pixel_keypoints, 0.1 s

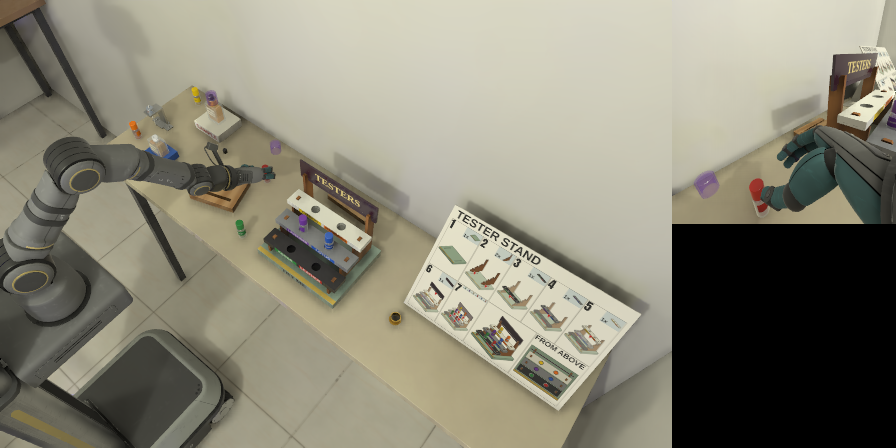R -210 -152 1397, 13 -25 96, 99 15 -9, 36, tips 13 15 104, 18 64 105, 3 63 105. Base. Camera 1171, 0 -56 -83

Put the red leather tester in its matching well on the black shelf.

R411427503413414503436419503t500500500i500500500m500500500 B500500500
